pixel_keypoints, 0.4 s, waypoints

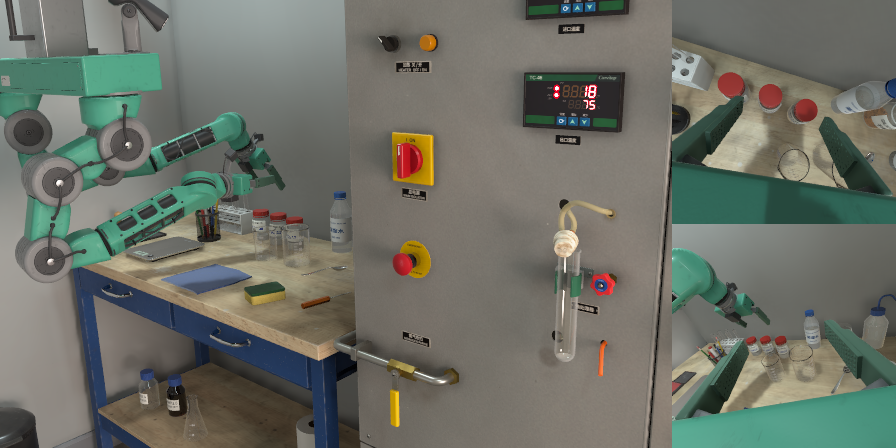R -226 -122 1914, 43 -17 89, 90 7 -42, 104. L -215 -129 2266, 42 67 62, 74 14 -65, 104. Base. Camera 649, -4 -97 -25

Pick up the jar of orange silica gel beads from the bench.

R391439500397430500436433500 L414398500446441500419435500 B500488500
